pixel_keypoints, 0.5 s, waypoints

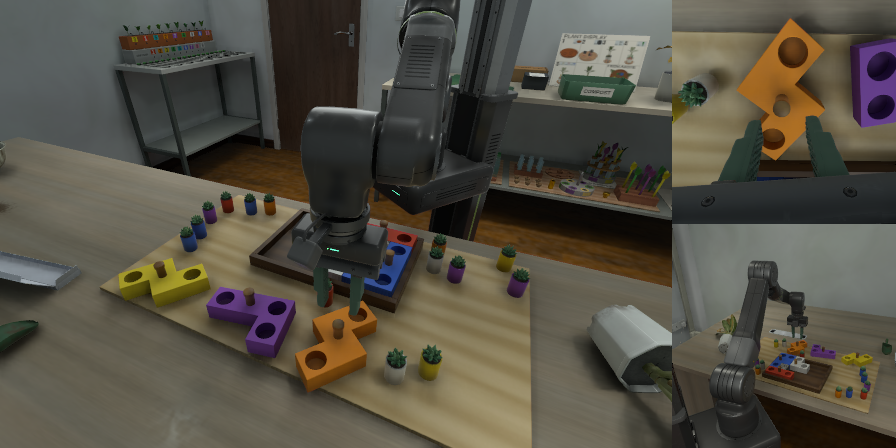R 4 107 476, -1 84 55, -94 -19 27, 36. Base. Camera 454, 0 -84 -54

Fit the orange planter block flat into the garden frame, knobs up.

R502559555520661547484646547 B500500500
